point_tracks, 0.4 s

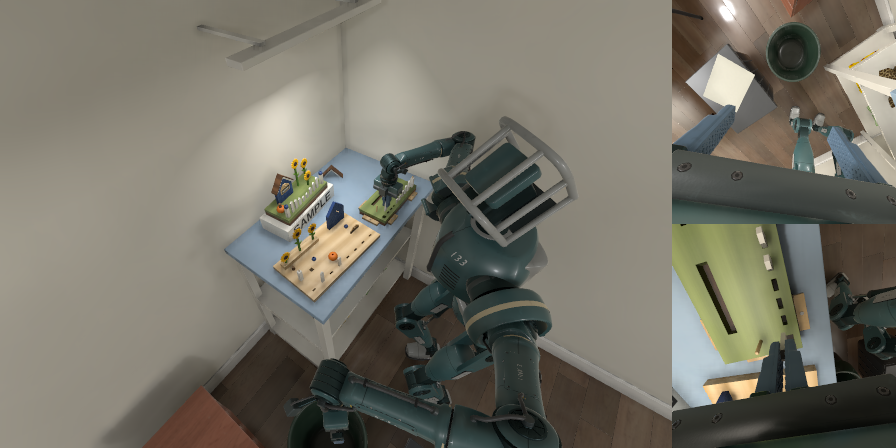R 213 -87 1345, 5 67 74, 78 44 -45, 5. L 2 420 725, 6 66 75, -7 -75 66, 110. Base. Camera 1060, -6 -66 -75
0: (387.5, 180.8, 1.256)
1: (382.9, 201.2, 1.351)
2: (387.9, 203.7, 1.339)
10: (332.9, 393.3, 0.635)
11: (334.1, 376.6, 0.768)
12: (338.2, 441.1, 0.682)
base: (0.000, 0.000, 0.000)

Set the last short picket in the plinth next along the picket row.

0: (396.2, 175.0, 1.293)
1: (391.6, 195.5, 1.386)
2: (395.6, 197.3, 1.378)
10: (332.9, 393.5, 0.636)
11: (334.2, 376.7, 0.769)
12: (338.3, 441.2, 0.683)
